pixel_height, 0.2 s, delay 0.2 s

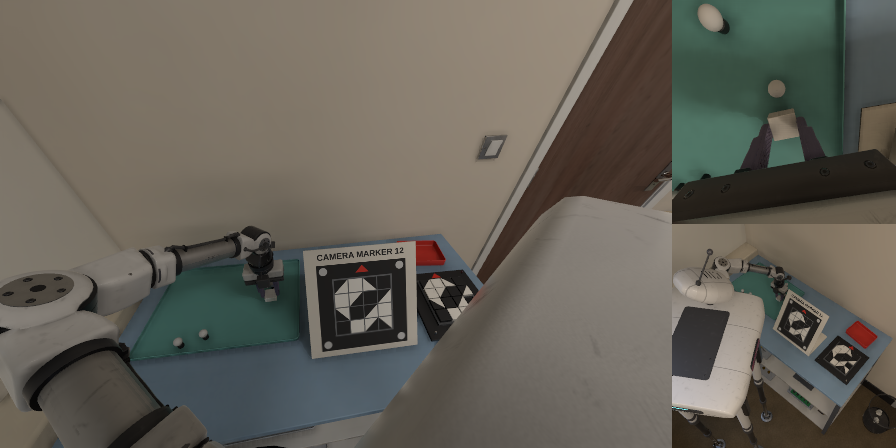R -214 615 449, 0 100 0, 98 0 18, 35. Base. Head -40 37. Camera 663, 0 60 80, 100 0 0

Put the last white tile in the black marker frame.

R284264129500515500465
